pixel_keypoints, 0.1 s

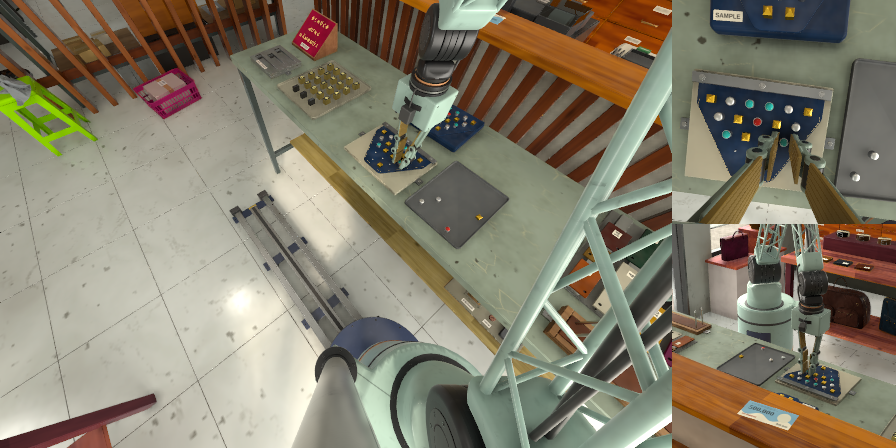R 214 -214 733, 0 45 89, 62 70 -35, 21. Camera 1457, 0 -45 -89

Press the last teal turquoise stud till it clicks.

R576353492558393495571407490
